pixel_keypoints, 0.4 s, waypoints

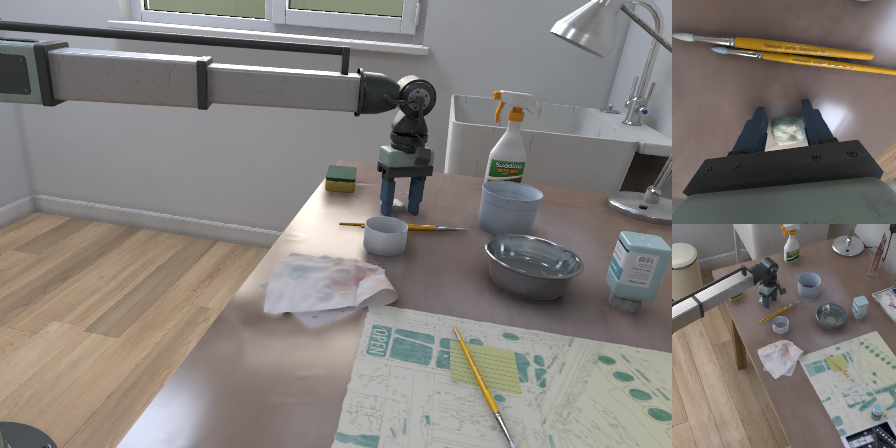R 126 -30 977, -7 92 40, -94 8 -33, 49. Camera 365, 7 -91 -40

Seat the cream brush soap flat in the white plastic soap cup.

R570389500577475499548479501
